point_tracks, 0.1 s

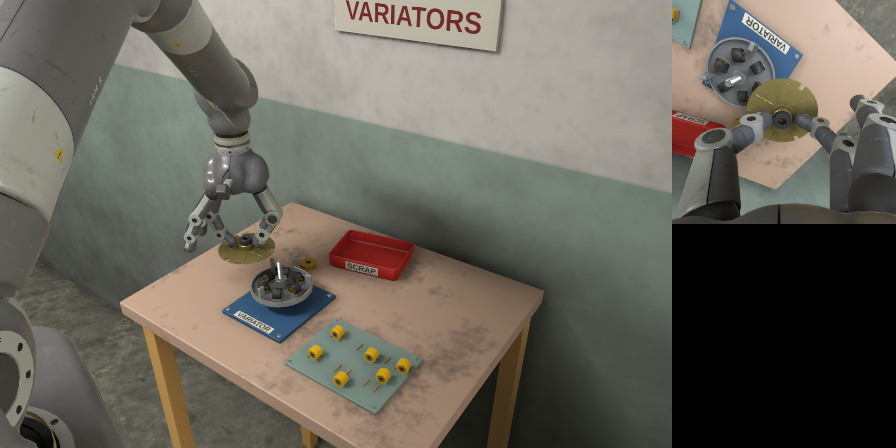R -171 23 1063, 3 87 49, -99 -4 12, 30, tips 0 -28 176, 30 95 176, 0 26 178, -30 95 176. Camera 665, -3 -86 -50
0: (236.0, 176.8, 1.004)
1: (256.4, 236.2, 1.060)
2: (230.1, 235.1, 1.066)
3: (0.000, -0.028, 0.176)
4: (0.030, 0.095, 0.176)
5: (0.000, 0.026, 0.178)
6: (-0.030, 0.095, 0.176)

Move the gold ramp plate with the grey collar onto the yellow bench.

0: (224.2, 185.9, 1.035)
1: (240.9, 242.6, 1.093)
2: (223.0, 241.8, 1.097)
3: (0.000, -0.003, 0.166)
5: (0.000, -0.011, 0.161)
